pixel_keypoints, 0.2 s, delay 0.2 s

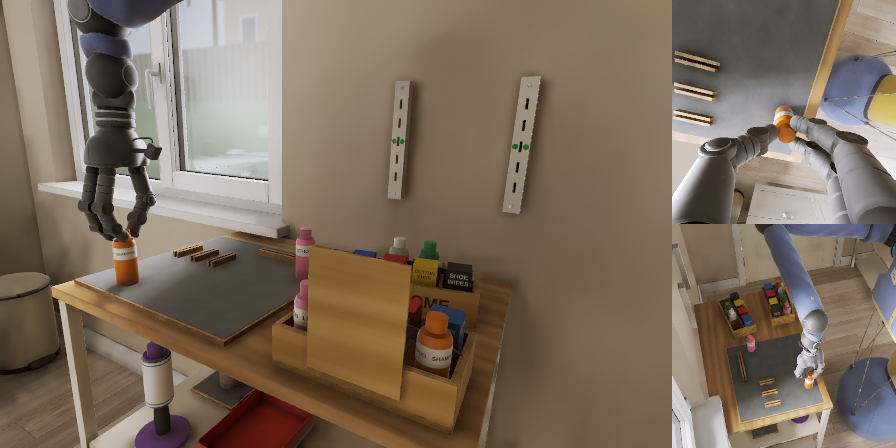R -389 7 681, -4 98 21, -32 18 -93, 13, tips 0 -18 178, 15 17 179, -15 18 179. Base. Camera 300, 4 -97 -24

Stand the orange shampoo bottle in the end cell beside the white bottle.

R284396496294494487284497505t500508497i500496498m500494497 B500500500
